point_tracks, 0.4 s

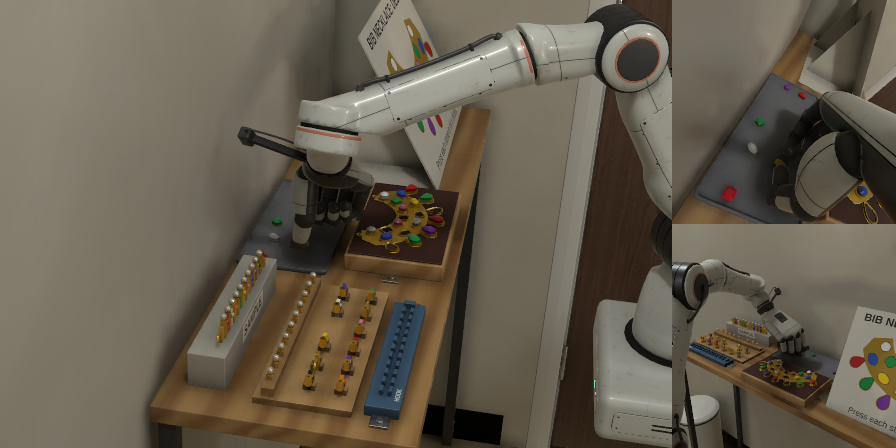R -48 24 1732, -20 85 50, 24 -45 86, 6, tips 25 47 155, 25 87 156, 9 61 105, -14 57 94, -30 55 84. Base. Camera 1685, 4 -89 -46
0: (318.7, 171.2, 1.672)
1: (301.4, 242.5, 1.720)
2: (305.9, 234.7, 1.743)
3: (0.025, 0.047, 0.155)
4: (0.025, 0.087, 0.156)
5: (0.009, 0.061, 0.105)
6: (-0.014, 0.057, 0.094)
7: (-0.030, 0.055, 0.084)
base: (0.000, 0.000, 0.000)

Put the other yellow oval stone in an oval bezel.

0: (318.8, 174.4, 1.674)
1: (301.2, 245.3, 1.723)
2: (306.2, 237.5, 1.745)
4: (0.025, 0.087, 0.157)
5: (0.009, 0.062, 0.105)
7: (-0.031, 0.056, 0.084)
